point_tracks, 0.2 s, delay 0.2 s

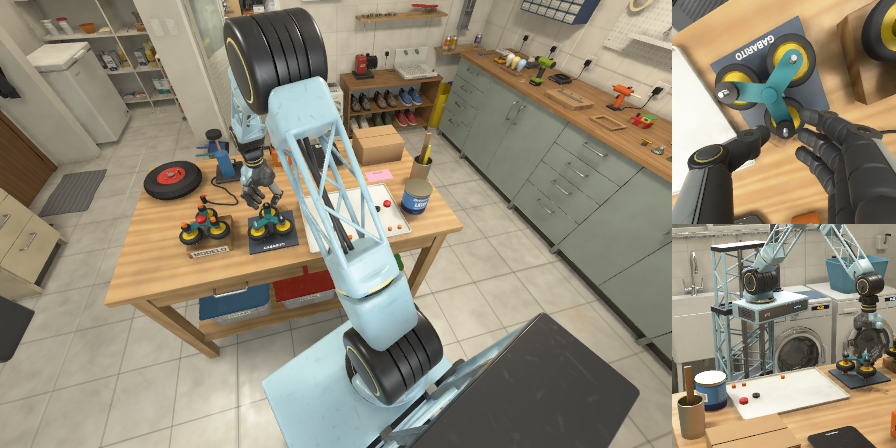R -272 -89 1001, 0 65 76, -97 -17 15, 36, tips 0 -31 176, 30 28 178, 0 29 178, -30 28 178. Camera 1711, 0 -65 -76
0: (257.7, 175.5, 0.909)
1: (271.6, 201.1, 0.997)
2: (257.9, 198.7, 1.005)
3: (0.000, -0.031, 0.176)
4: (0.030, 0.028, 0.178)
5: (0.000, 0.029, 0.178)
6: (-0.030, 0.028, 0.178)

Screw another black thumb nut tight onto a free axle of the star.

0: (257.6, 175.1, 0.911)
1: (271.5, 197.0, 1.012)
2: (257.9, 202.4, 0.992)
3: (0.000, -0.030, 0.176)
6: (-0.030, 0.028, 0.179)
